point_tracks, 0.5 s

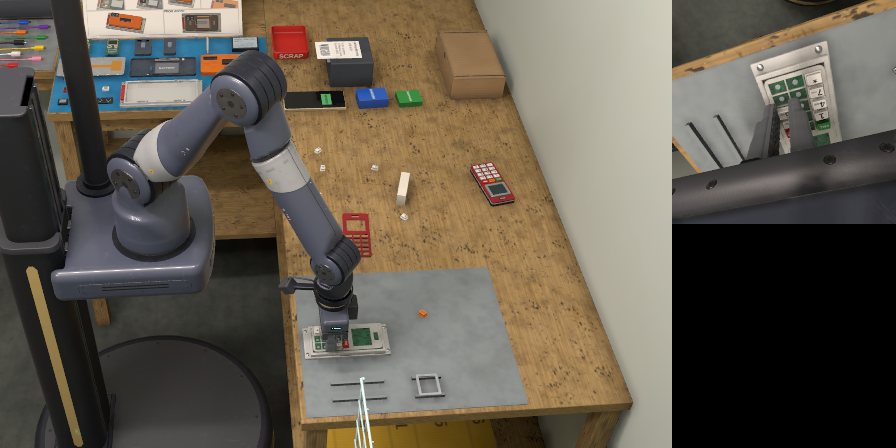R -10 221 1753, -4 71 70, -11 -70 71, 12. Base. Camera 1410, 4 -72 -70
0: (332.1, 298.2, 1.669)
1: (330.3, 346.7, 1.742)
2: (328.6, 333.2, 1.765)
base: (0.000, 0.000, 0.000)

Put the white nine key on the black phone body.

0: (332.3, 297.8, 1.669)
1: (330.8, 349.5, 1.736)
2: (328.5, 329.7, 1.769)
